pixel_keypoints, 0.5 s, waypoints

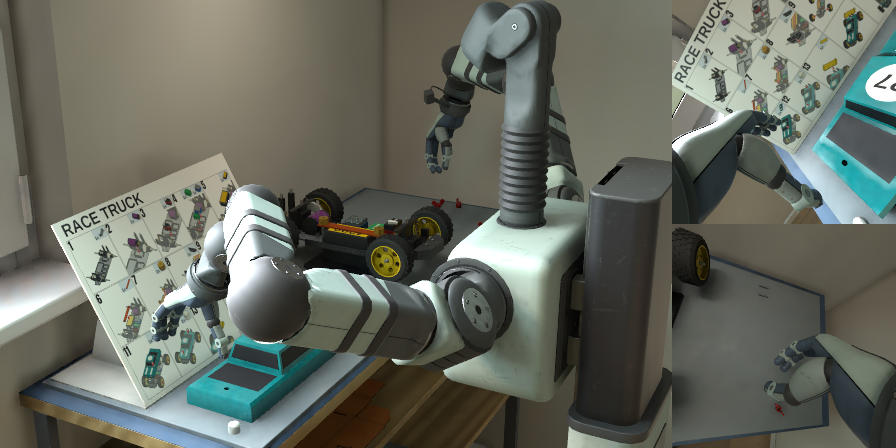R 220 -121 2106, 5 99 -12, -39 13 91, 24, tips 12 22 104, 20 58 105, 6 58 105, -8 34 55. L -202 172 1444, 2 94 33, 77 20 -60, 81, tips 13 16 99, 17 -95 101, 4 -96 102, -11 -96 99. Base. Camera 772, -1 -94 -35

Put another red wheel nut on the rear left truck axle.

R613335493618420511611418508t500500500i500500500m500500500r500500499 L355560500t500500500i500500500m500499500r500500501 B500500500
